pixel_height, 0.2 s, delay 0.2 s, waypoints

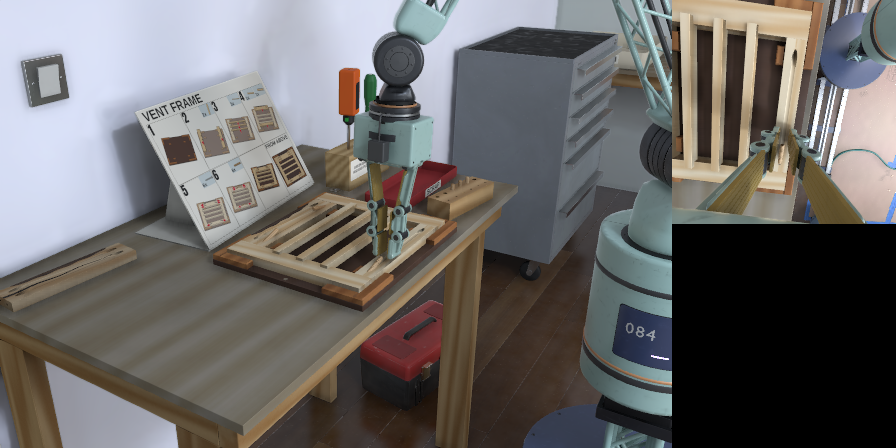R 89 567 1191, -4 100 -7, 84 -1 -55, 17. Camera 627, 0 40 91, 100 1 0

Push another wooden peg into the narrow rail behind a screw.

R389239063499500501500
